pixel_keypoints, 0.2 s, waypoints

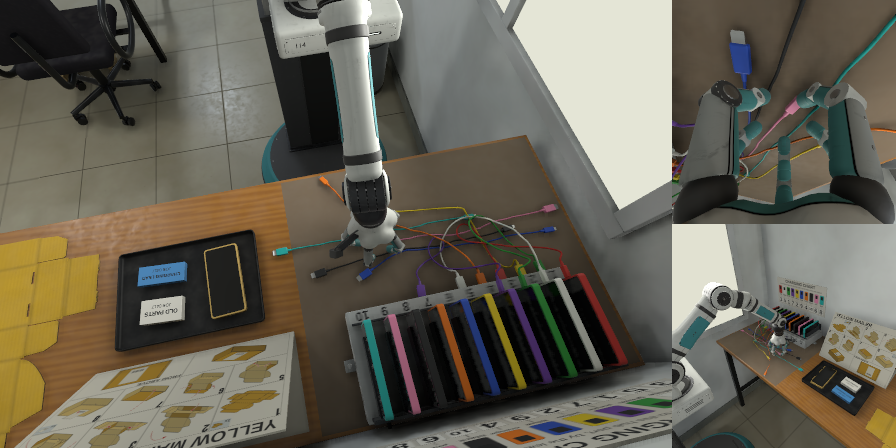R 91 39 803, 16 38 91, 22 -91 34, 62, tips 0 -39 146, 35 -10 144, 23 31 147, -23 32 147, -37 -12 147. Base. Camera 1599, -2 -39 -92

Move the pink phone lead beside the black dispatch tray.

R534495508534550506541498508t500499500i504497504m500501500r500500500l499500500 B499500500
